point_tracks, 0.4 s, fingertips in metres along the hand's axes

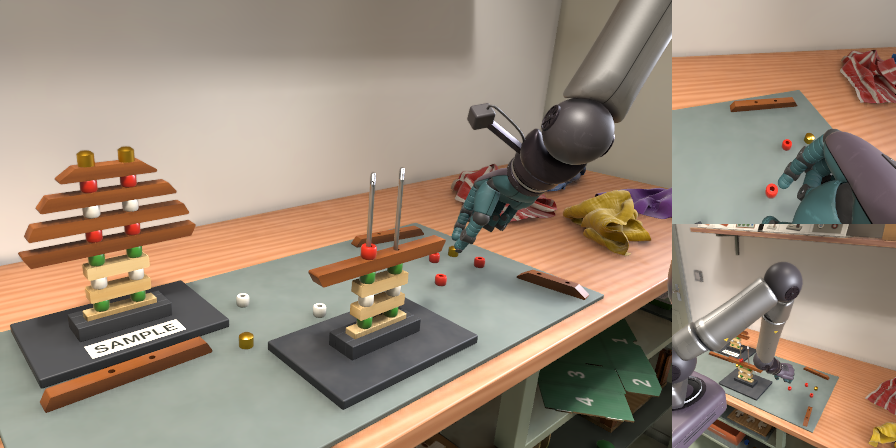R 182 20 825, -46 83 33, 9 -32 94, 17, tips 15 25 124, 15 69 126, 7 44 74, -10 40 66, -21 39 59. Base. Camera 394, 4 -94 -33
0: (504.7, 166.3, 0.786)
1: (460.7, 241.1, 0.808)
2: (457.8, 232.4, 0.842)
3 thumb: (0.015, 0.025, 0.124)
4 index: (0.015, 0.069, 0.126)
5 middle: (0.007, 0.044, 0.074)
6 ring: (-0.010, 0.040, 0.066)
7 little: (-0.021, 0.039, 0.059)
base: (0.000, 0.000, 0.000)

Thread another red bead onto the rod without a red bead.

0: (496.3, 187.0, 0.864)
1: (461.2, 257.8, 0.875)
2: (452.8, 248.8, 0.909)
3 thumb: (0.015, 0.024, 0.124)
4 index: (0.015, 0.070, 0.126)
6 ring: (-0.010, 0.040, 0.065)
